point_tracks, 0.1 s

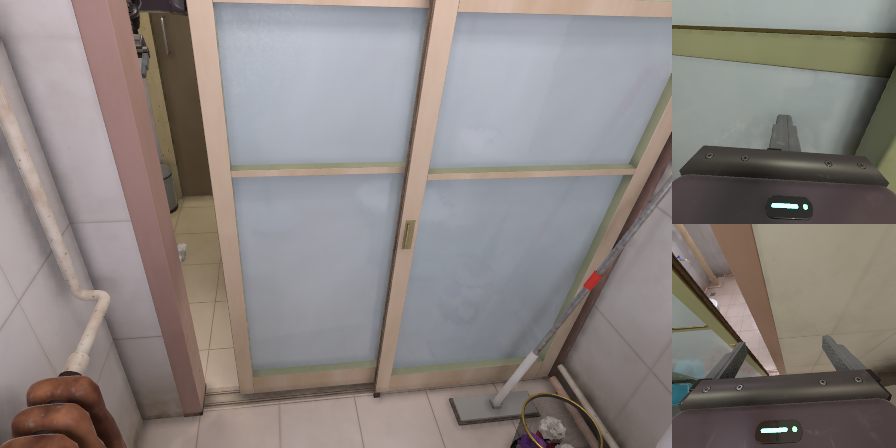R -609 -429 1223, 9 93 -35, -99 4 -13, 109. L 522 -457 1088, 38 54 -75, -92 18 -34, 0. Camera 1556, 4 -83 -56
0: (124.0, 38.7, 1.266)
1: (144.3, 71.8, 1.232)
2: (96.3, 71.6, 1.215)
10: (508.9, 32.3, 1.179)
11: (538.5, 42.1, 1.085)
12: (544.5, 41.8, 1.092)

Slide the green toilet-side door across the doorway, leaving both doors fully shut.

0: (123.6, 39.1, 1.265)
1: (144.0, 72.3, 1.231)
2: (95.9, 72.2, 1.214)
10: (506.8, 32.6, 1.172)
11: (534.4, 42.5, 1.077)
12: (542.2, 42.2, 1.085)
